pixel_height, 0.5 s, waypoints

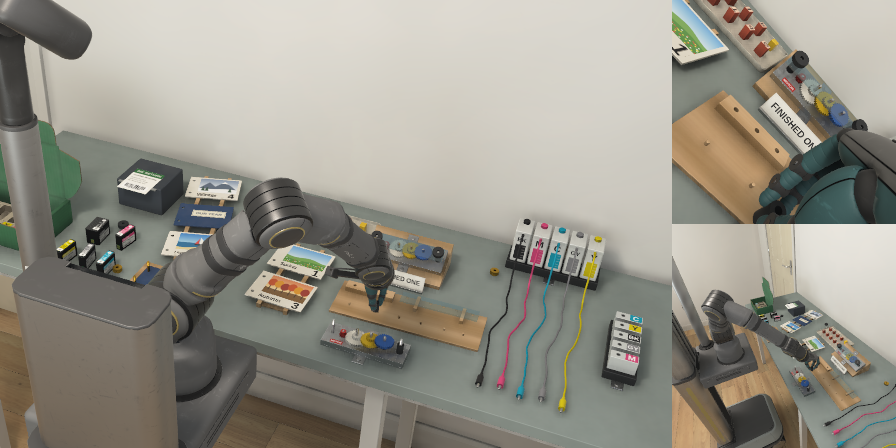R 154 1097 1330, 1 100 0, 37 0 93, 5, tips 12 30 104, 20 46 106, 5 50 105. Base. Camera 1166, 4 56 83, 100 -7 0

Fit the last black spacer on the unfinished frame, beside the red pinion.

R335306082500466501495t501509497i499495498m500496498 B500500500
